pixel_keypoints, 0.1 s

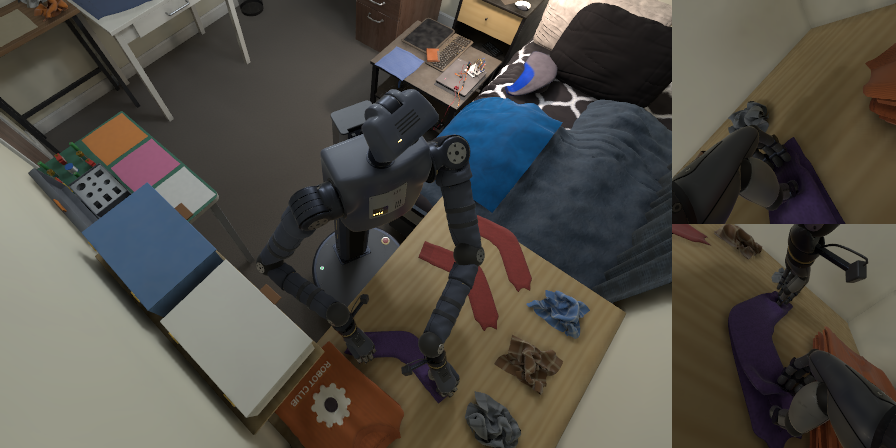R 96 426 1246, 4 45 89, 68 64 -35, 31, tips 15 23 124, 21 70 125, 4 69 125, -13 70 122, -28 72 109. L 334 531 1188, 4 45 89, -54 -74 40, 28, tips 15 -25 125, 21 -68 126, 4 -68 125, -12 -68 122, -28 -70 110. Base. Camera 1310, -3 -44 -90

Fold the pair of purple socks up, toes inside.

R526670501519668502531689499t501496500i500505500m500505500r500505500l500505500 L608733499594725501605748497t500504500i500495500m500495500r500494500l500495500 B500500500
